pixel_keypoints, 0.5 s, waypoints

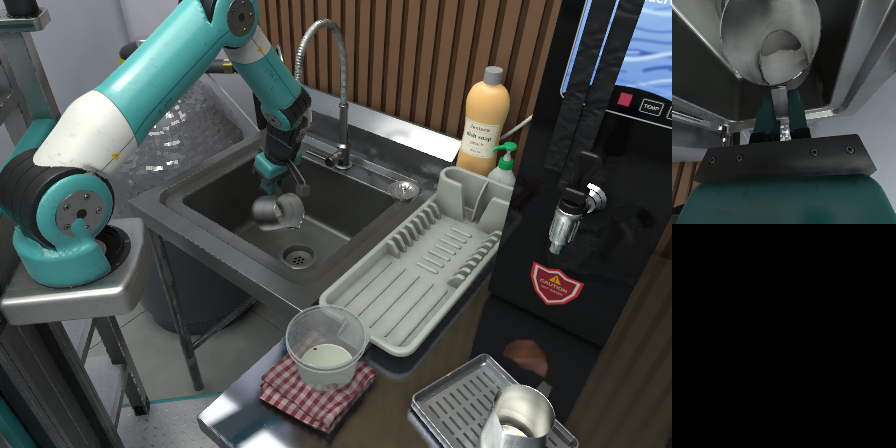R -147 -89 1185, -26 58 77, -68 45 -58, 14. Camera 1554, 0 -78 -63

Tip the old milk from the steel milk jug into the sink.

R442424547426448545420453553
